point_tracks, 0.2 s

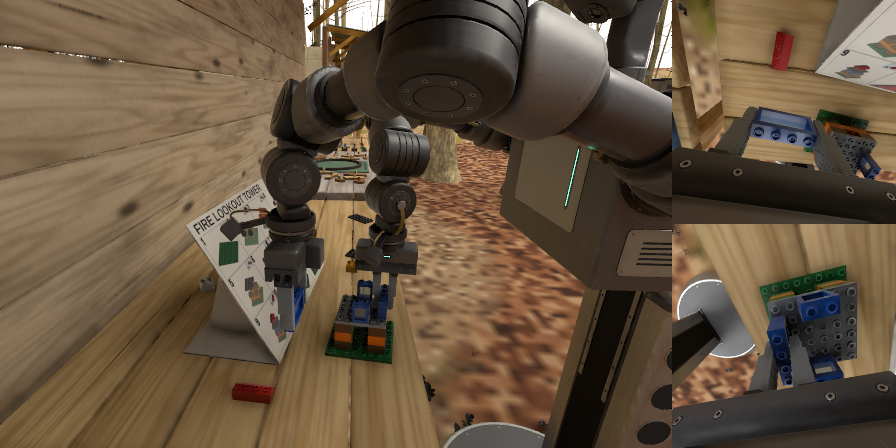R 93 150 715, -1 94 34, -98 -7 16, 15. L -65 129 564, -1 94 34, 15 -34 93, 63. Base. Camera 1237, 1 -94 -34
0: (386.1, 243.3, 0.674)
1: (391.7, 301.0, 0.712)
2: (373.7, 299.2, 0.718)
10: (290.5, 234.3, 0.523)
11: (299.5, 293.0, 0.603)
12: (285.4, 322.7, 0.525)
base: (0.000, 0.000, 0.000)

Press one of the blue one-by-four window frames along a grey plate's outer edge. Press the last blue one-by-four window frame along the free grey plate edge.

0: (384.9, 244.0, 0.674)
1: (386.7, 301.2, 0.713)
2: (376.4, 300.2, 0.716)
10: (290.5, 234.2, 0.523)
11: (298.8, 294.4, 0.598)
12: (286.4, 320.6, 0.530)
